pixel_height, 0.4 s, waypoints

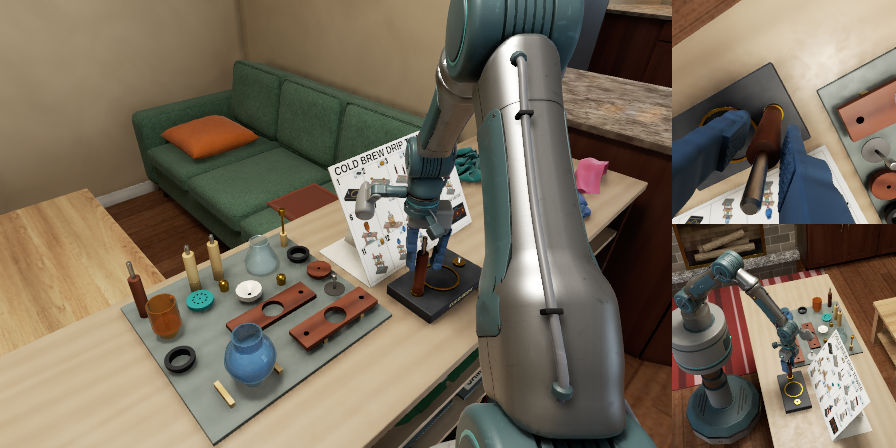R 168 595 730, 0 100 0, -100 0 7, 34. Base. Camera 713, 0 56 83, 100 0 0

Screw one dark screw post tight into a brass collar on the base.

R417265119500390500500 B500500500
